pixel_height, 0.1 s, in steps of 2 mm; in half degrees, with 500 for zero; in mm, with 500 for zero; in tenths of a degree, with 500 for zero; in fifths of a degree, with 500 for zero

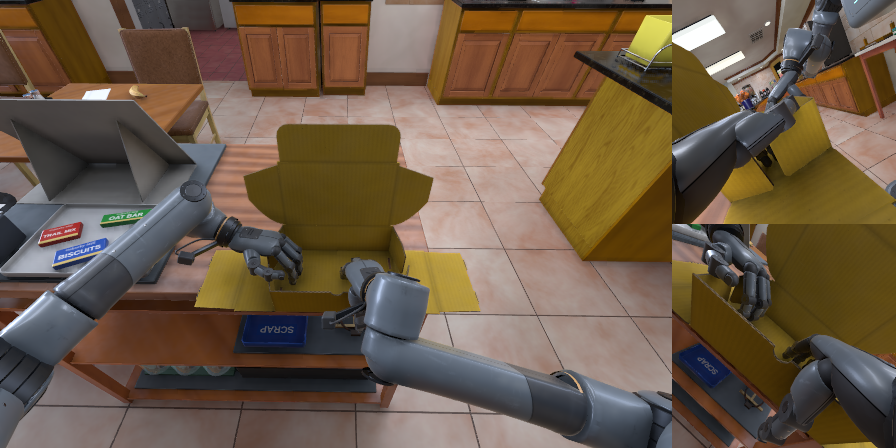R 37 534 324, -6 100 8, -15 -8 99, 96, tips 17 -9 122, 29 106 123, 6 108 125, -18 107 121. L -108 535 375, 43 87 -25, -89 46 3, 0, tips 73 -87 68, 25 -65 125, 6 -66 125, -14 -66 121. Base. Head 0 45. Camera 1398, 0 70 71, 100 0 0

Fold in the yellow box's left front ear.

R354301427495500500487t500501500i500500500m500488502r500500500 L284279427500501500500t500500500i500500500m500500500r500500501 B500500500
